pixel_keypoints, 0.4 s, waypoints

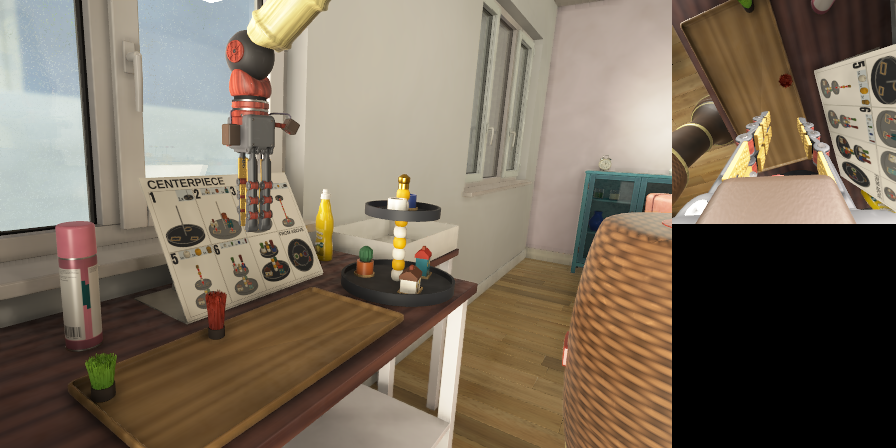R -155 -13 745, -3 98 18, -60 -17 78, 43. Base. Camera 361, 4 -98 -19

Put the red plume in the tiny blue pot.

R380451474388558472376545476 B500500500
